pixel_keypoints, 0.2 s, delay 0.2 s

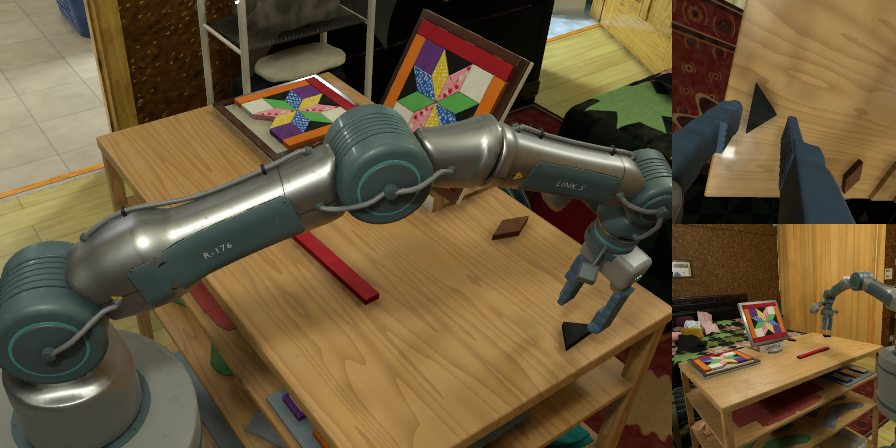R 362 115 1127, -16 65 74, -58 -67 47, 47. Base. Camera 840, 2 -79 -61

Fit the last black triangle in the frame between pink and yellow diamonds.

R763544509746638509715593508 B500500500
